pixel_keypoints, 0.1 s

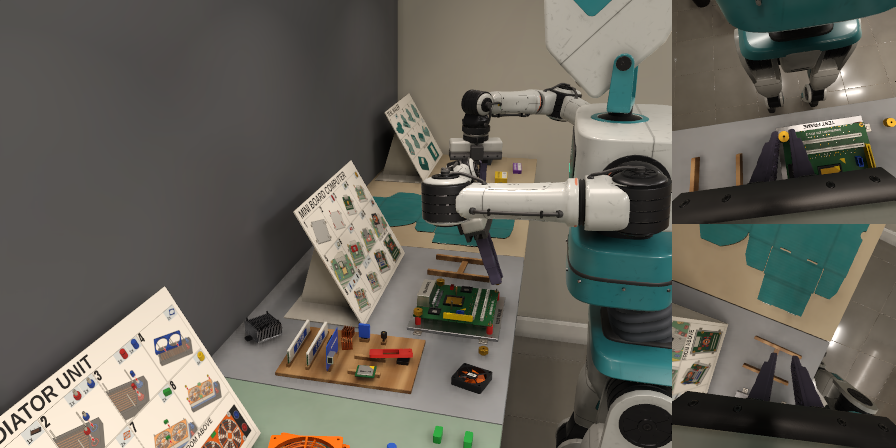R 360 -60 1676, 3 93 36, 100 0 -10, 26. L 371 121 1479, 35 91 23, -32 35 -88, 18. Base. Camera 722, -3 -93 -36

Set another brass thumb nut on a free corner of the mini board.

R637399500628465500642465500 L642508501657580506658575495 B500500500
